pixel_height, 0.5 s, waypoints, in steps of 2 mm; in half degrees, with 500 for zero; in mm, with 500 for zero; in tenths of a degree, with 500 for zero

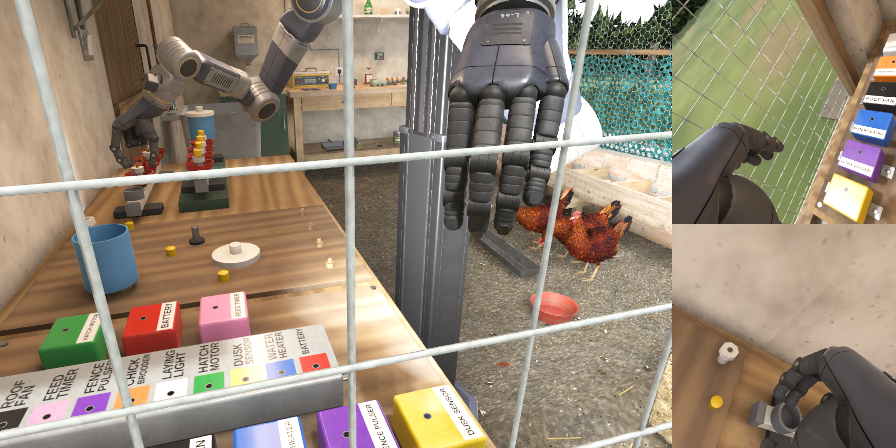R -435 222 935, 0 100 0, -100 0 -4, 37, tips 15 21 124, 24 73 125, 7 72 125, -10 40 66, -21 39 60. L 108 111 341, 0 100 0, 37 0 93, 96, tips 15 12 123, 21 -106 124, 4 -106 125, -13 -107 122, -28 -104 102. Base. Camera 1221, -1 38 93, 100 2 0

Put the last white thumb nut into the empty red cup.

R112167497499465500499t499500500i501499500m500500500r500501499l500500500 L471189555 B500500500
